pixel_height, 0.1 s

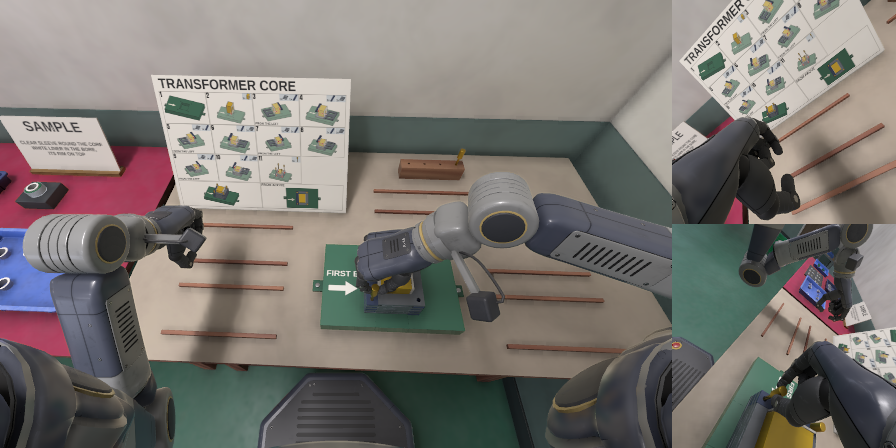R 66 459 186, -3 100 -1, -100 -3 3, 2, tips 15 34 124, 16 57 125, 7 45 63, -10 43 56, -22 41 51. L -270 478 277, -1 100 0, 0 0 -100, 16, tips 17 -25 106, 17 -69 107, 6 -43 74, -10 -40 66, -21 -39 60. Base. Head 0 55. Camera 592, 0 82 57, 100 0 0

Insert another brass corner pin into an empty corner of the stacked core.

R373288128500500500498t501514496i502486495m500500500r500500500l500500500 L196247114500500500501t500500500i500500500m500500500r500500500l500500500 B500500500
